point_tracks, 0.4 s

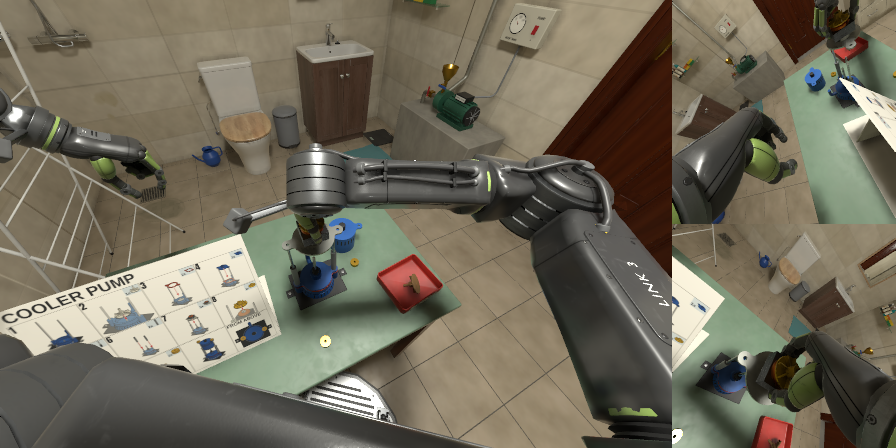R -49 6 474, 14 61 78, -38 -70 61, 48, tips 15 16 124, 24 78 125, 6 78 125, -10 43 56, -22 42 51. L -399 -75 489, 0 64 77, -82 44 -36, 17, tips 15 -24 124, 15 -70 125, 7 -43 74, -10 -41 67, -21 -39 60. Base. Head 11 50. Camera 665, 0 -64 -77
0: (295.4, 182.8, 0.380)
1: (316.7, 238.2, 0.454)
2: (306.3, 214.9, 0.495)
3: (0.015, 0.016, 0.124)
4: (0.024, 0.078, 0.125)
5: (0.006, 0.078, 0.125)
6: (-0.010, 0.043, 0.056)
7: (-0.022, 0.042, 0.051)
10: (102.9, 134.7, 0.396)
11: (136.9, 190.9, 0.482)
12: (156.6, 184.2, 0.495)
13: (0.015, -0.024, 0.124)
14: (0.015, -0.070, 0.125)
15: (0.007, -0.043, 0.074)
16: (-0.010, -0.041, 0.067)
17: (-0.021, -0.039, 0.060)
base: (0.000, 0.000, 0.000)
head: (0.196, 0.873)

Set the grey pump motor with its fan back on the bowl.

0: (291.5, 177.9, 0.391)
1: (311.8, 229.5, 0.471)
2: (303.2, 212.1, 0.502)
3: (0.019, 0.057, 0.111)
4: (0.022, 0.056, 0.120)
5: (0.006, 0.057, 0.119)
7: (-0.021, 0.041, 0.052)
10: (102.6, 134.7, 0.396)
11: (136.7, 191.0, 0.482)
12: (156.4, 184.2, 0.495)
17: (-0.022, -0.039, 0.059)
head: (0.194, 0.873)
